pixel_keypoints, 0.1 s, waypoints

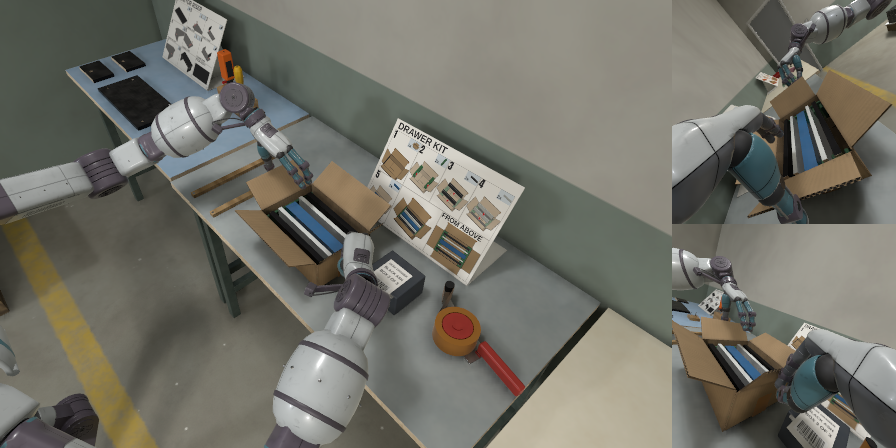R 28 87 1117, -13 24 96, 25 -93 27, 0, tips 21 49 152, 30 64 154, 6 63 154. L -141 -137 1329, 26 73 64, -73 -29 62, 119, tips 21 15 151, 30 -130 153, 6 -130 154. Base. Camera 1009, 0 -70 -71

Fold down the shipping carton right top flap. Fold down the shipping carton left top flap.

R500510528494532526495521525t500502499i500499500m500500500 L454377467450420472483443472t500498501i500500500m500500500 B500500500
